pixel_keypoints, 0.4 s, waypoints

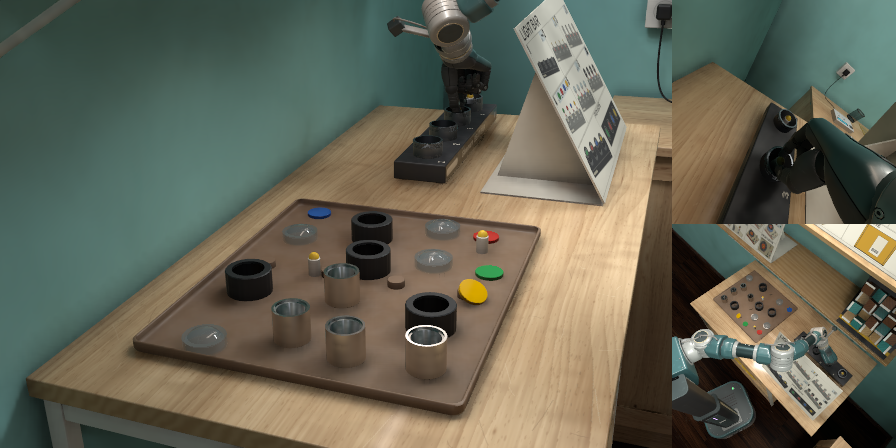R 230 -219 1596, 5 89 46, 48 -42 77, 2, tips 13 36 123, 15 61 126, 6 45 63, -10 43 56, -22 42 51. Base. Camera 494, -3 -92 -39

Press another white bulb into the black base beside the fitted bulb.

R620217491615316486623307496t502484501i499512499m500499504r500498504l500499503 B500500500
